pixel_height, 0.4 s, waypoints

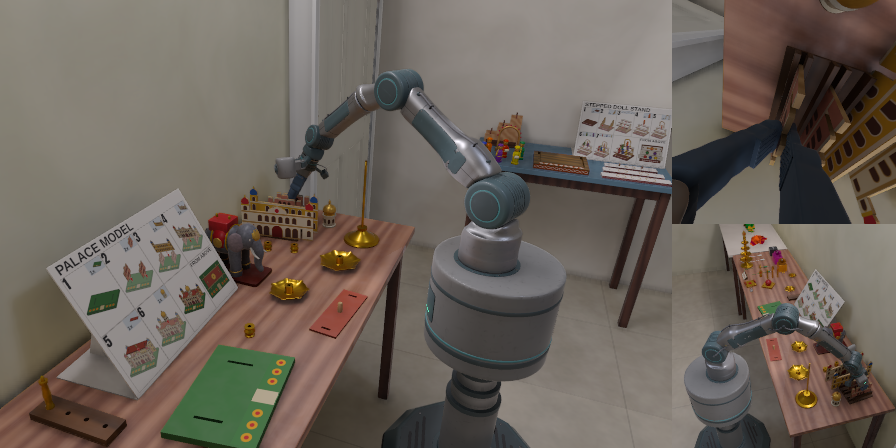R -137 690 1684, -39 91 11, -26 0 -97, 5. Base. Camera 778, 1 43 90, 100 -3 0

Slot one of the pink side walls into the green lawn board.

R289161224500500500495 B500500500
